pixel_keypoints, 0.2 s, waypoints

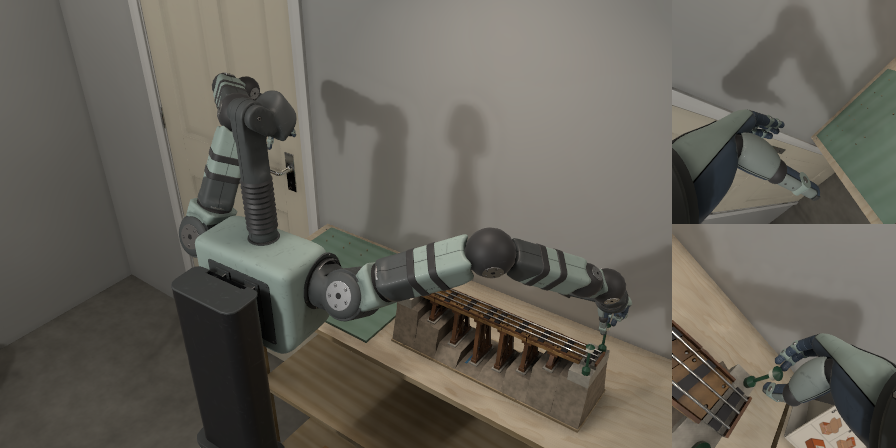R 605 226 1511, 7 85 53, 64 -44 62, 27, tips 13 19 104, 19 59 105, 5 59 105, -9 34 55. L -154 -237 1903, 6 85 52, -60 45 -66, 81, tips 13 10 103, 18 -89 104, 3 -89 105, -11 -90 102. Base. Camera 2092, -6 -85 -52

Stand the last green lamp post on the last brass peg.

R776573484t500500500i500500500m500500500r500500501 L440313500433383500456364500 B500500500
